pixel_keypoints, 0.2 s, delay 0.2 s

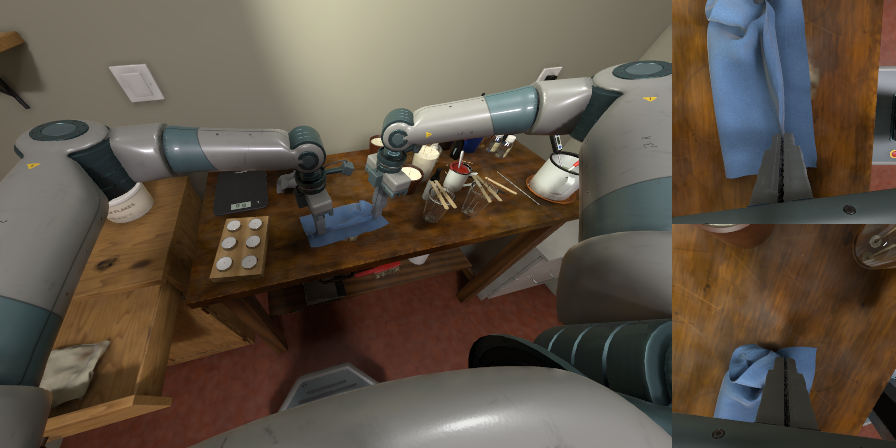R 123 -37 682, -5 64 77, 44 70 -56, 2. L -43 15 641, 6 62 78, 38 71 -59, 2. Base. Head -14 50. Camera 677, 0 -64 -77

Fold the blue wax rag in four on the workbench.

R547439503539482499541487506 L480465509485512511484506503 B500500500 E500500
